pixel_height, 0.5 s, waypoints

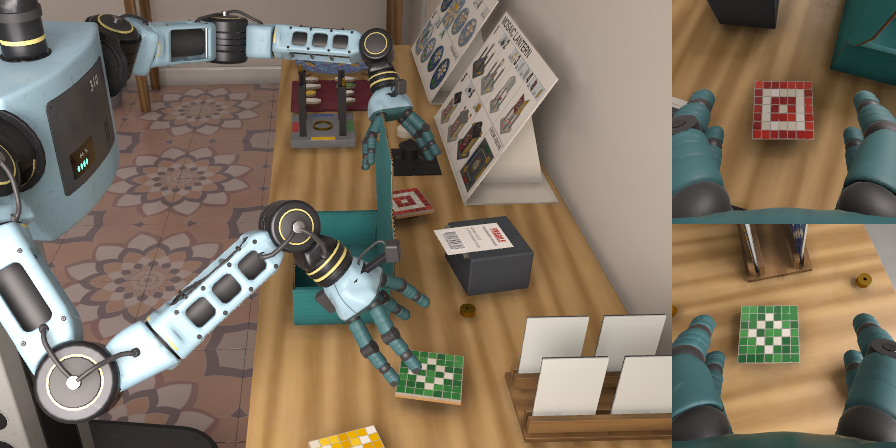R 90 656 761, 69 71 -13, -18 0 -98, 112, tips 19 -66 131, 19 66 131, -19 66 131, -19 -66 131. L 120 654 1285, 19 74 -64, -96 -1 -29, 112, tips 19 66 131, 19 -66 131, -19 -66 131, -19 66 131. Base. Camera 766, 0 53 85, 100 1 0

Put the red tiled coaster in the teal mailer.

R425352071501500499494t500505500i500495500m500495500r500505500 L403180071500500500494t500494500i500506501m500506501r500494501 B500500500
